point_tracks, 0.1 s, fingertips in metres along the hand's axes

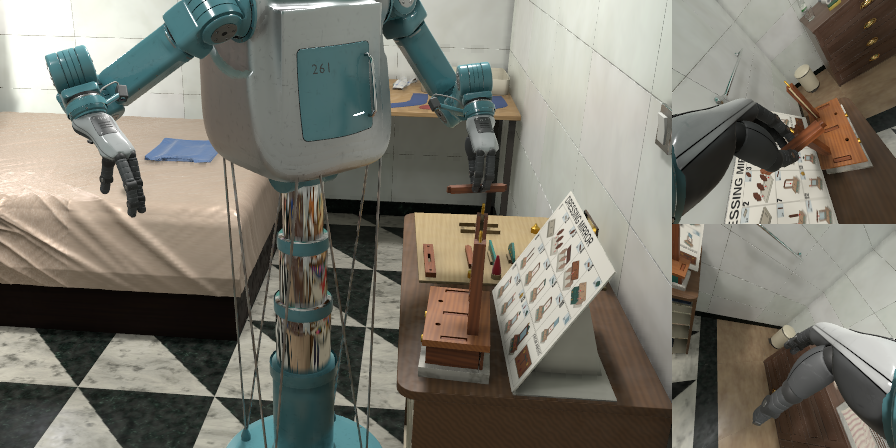R -354 -45 1263, -1 92 38, 65 30 -70, 96, tips 15 -12 123, 21 106 124, 4 106 125. L 292 -83 1582, -1 92 38, -19 -38 91, 11, tips 16 -34 124, 24 -60 125, 7 -60 125. Base. Camera 832, 1 -93 -38
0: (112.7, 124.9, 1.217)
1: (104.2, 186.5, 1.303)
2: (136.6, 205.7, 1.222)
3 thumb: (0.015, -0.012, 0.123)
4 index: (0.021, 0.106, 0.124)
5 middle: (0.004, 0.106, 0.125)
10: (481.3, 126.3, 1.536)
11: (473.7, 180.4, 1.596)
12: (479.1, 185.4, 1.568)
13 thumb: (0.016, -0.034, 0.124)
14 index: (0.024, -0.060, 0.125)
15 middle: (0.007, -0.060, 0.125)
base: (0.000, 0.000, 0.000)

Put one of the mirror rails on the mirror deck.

0: (112.8, 125.1, 1.217)
1: (104.3, 186.7, 1.303)
2: (136.7, 205.8, 1.223)
10: (483.6, 124.6, 1.499)
11: (475.6, 181.1, 1.553)
12: (481.1, 184.2, 1.536)
13 thumb: (0.018, -0.046, 0.120)
14 index: (0.023, -0.054, 0.123)
15 middle: (0.006, -0.055, 0.123)
